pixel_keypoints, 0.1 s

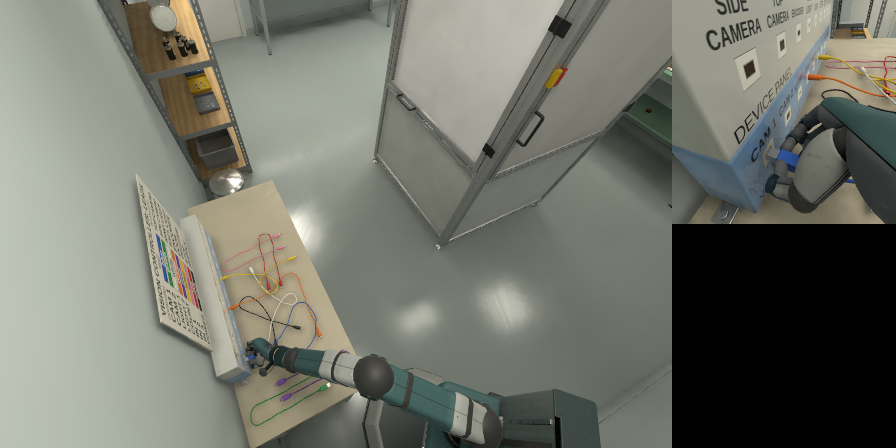R -325 503 1147, -62 67 41, -45 -73 52, 5, tips 17 32 107, 18 59 108, 7 45 62. Base. Camera 1283, 1 -54 -84

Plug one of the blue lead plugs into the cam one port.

R431673502416700505415695500t504521488i504480486m500500500 B500500500
